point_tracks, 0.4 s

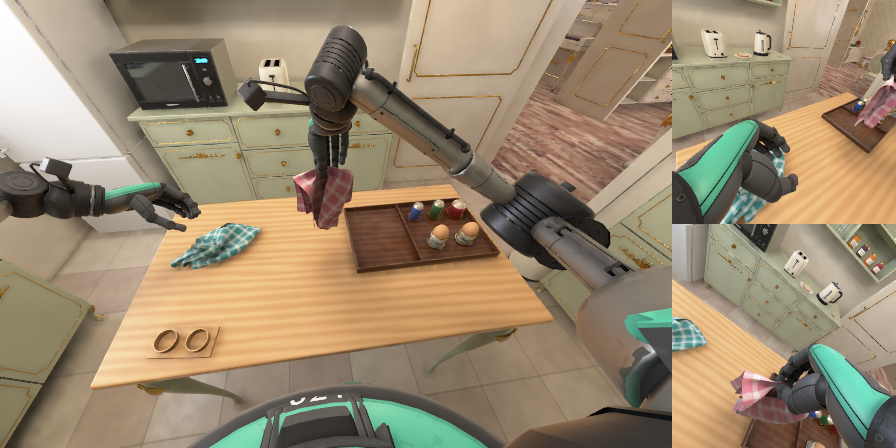R -29 -112 462, 0 68 73, -13 -72 68, 0, tips 15 44 122, 21 57 125, 4 56 123, -13 53 122, -28 55 109. L -337 -12 507, 67 59 45, -17 72 -68, 33, tips 15 -23 124, 21 -71 126, 4 -71 125, -13 -72 122, -28 -74 109. Base. Head -8 46. Camera 565, 0 -68 -74
0: (318.1, 106.7, 0.374)
1: (321.5, 171.3, 0.455)
2: (320.7, 165.9, 0.468)
3: (0.015, 0.044, 0.122)
4: (0.021, 0.057, 0.125)
5: (0.004, 0.056, 0.123)
6: (-0.013, 0.053, 0.122)
7: (-0.028, 0.055, 0.109)
10: (128.2, 182.1, 0.452)
11: (178.3, 226.2, 0.489)
12: (193.1, 209.7, 0.525)
13: (0.015, -0.023, 0.124)
14: (0.021, -0.071, 0.126)
15: (0.004, -0.071, 0.125)
16: (-0.013, -0.072, 0.122)
17: (-0.028, -0.074, 0.109)
base: (0.000, 0.000, 0.000)
head: (-0.140, 0.804)

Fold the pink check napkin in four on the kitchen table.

0: (267.1, 87.6, 0.324)
1: (281.1, 164.1, 0.404)
2: (281.5, 158.3, 0.418)
3: (0.017, 0.056, 0.117)
4: (0.020, 0.048, 0.121)
5: (0.004, 0.055, 0.123)
10: (129.1, 182.5, 0.457)
11: (180.3, 223.3, 0.482)
12: (195.3, 206.6, 0.518)
